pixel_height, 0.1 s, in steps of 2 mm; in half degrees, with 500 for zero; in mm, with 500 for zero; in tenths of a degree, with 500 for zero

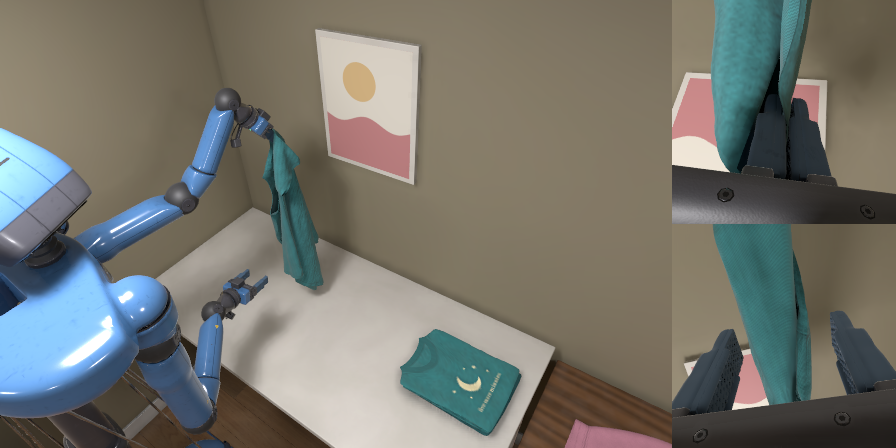R -380 1170 1140, 45 21 87, -89 0 46, 70. L -254 731 1326, 45 81 38, -64 0 76, 7. Base. Camera 2286, -5 64 77, 100 8 0

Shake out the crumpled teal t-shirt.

R254272564500502500466 L275139778500500500494
